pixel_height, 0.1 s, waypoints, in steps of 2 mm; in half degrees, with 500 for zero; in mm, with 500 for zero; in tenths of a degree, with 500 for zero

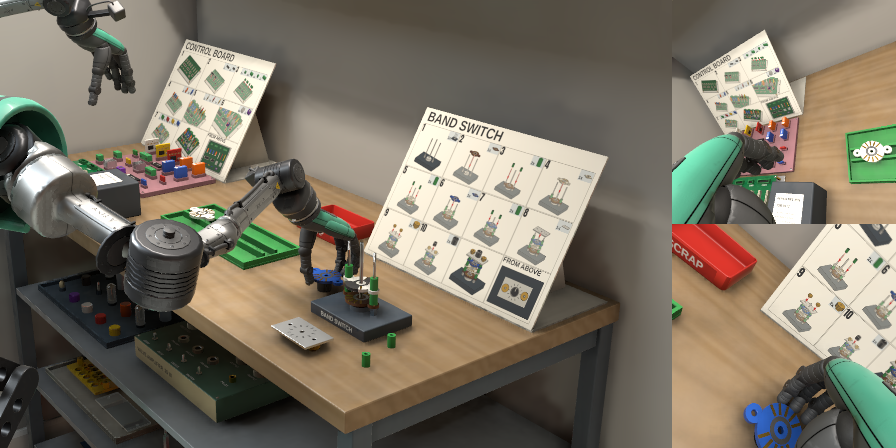R -13 653 1540, 0 100 0, 79 0 61, 51, tips 15 14 124, 21 80 126, 3 80 125, -12 74 122, -28 76 109. L -422 397 1798, 0 100 0, -39 0 -92, 96, tips 15 12 123, 21 -106 124, 4 -106 125, -13 -107 122, -28 -104 102. Base. Camera 1525, 0 34 94, 100 -1 0

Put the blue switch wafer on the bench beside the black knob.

R324272435500500500504t500498500i500500500m500500500r500503500l500503500 L110092564 B500501500
